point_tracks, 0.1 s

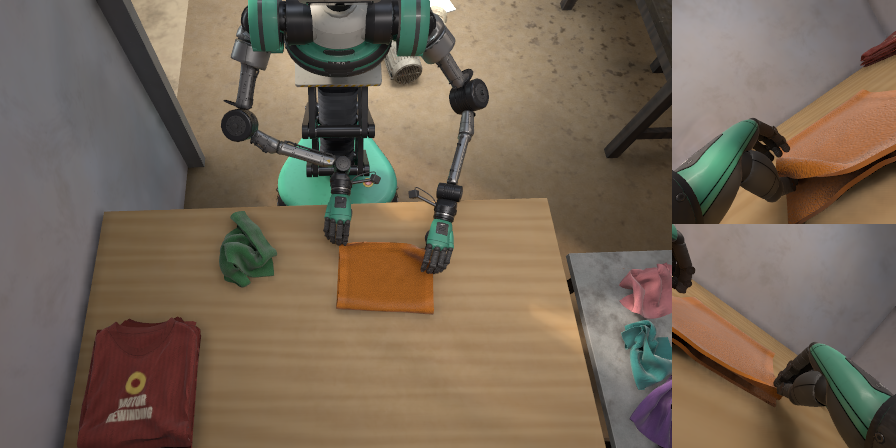R 21 49 1441, -4 88 47, -5 46 -88, 0, tips 12 45 124, 21 51 126, 4 52 126, -13 51 122, -28 53 109. L 261 117 1410, -21 85 49, 14 -46 87, 33, tips 15 -22 124, 21 -71 125, 4 -71 125, -13 -71 122, -28 -73 109. Base. Camera 2176, 0 -40 -92
0: (343.9, 203.3, 1.385)
1: (342.1, 237.8, 1.450)
2: (341.8, 241.1, 1.432)
3: (0.012, 0.045, 0.124)
4: (0.021, 0.051, 0.126)
5: (0.004, 0.052, 0.126)
6: (-0.013, 0.051, 0.122)
7: (-0.028, 0.053, 0.109)
10: (437.1, 228.5, 1.352)
11: (424.0, 258.2, 1.433)
12: (424.4, 268.0, 1.387)
13: (0.015, -0.022, 0.124)
14: (0.021, -0.071, 0.125)
15: (0.004, -0.071, 0.125)
16: (-0.013, -0.071, 0.122)
17: (-0.028, -0.073, 0.109)
base: (0.000, 0.000, 0.000)

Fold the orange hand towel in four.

0: (343.9, 203.3, 1.385)
1: (342.1, 237.6, 1.451)
2: (341.8, 241.4, 1.431)
3: (0.015, 0.039, 0.124)
4: (0.021, 0.057, 0.127)
5: (0.004, 0.055, 0.125)
6: (-0.013, 0.054, 0.122)
7: (-0.028, 0.057, 0.109)
10: (438.1, 228.3, 1.352)
11: (425.0, 258.0, 1.434)
12: (425.4, 267.8, 1.387)
14: (0.021, -0.070, 0.125)
15: (0.004, -0.070, 0.125)
16: (-0.013, -0.070, 0.122)
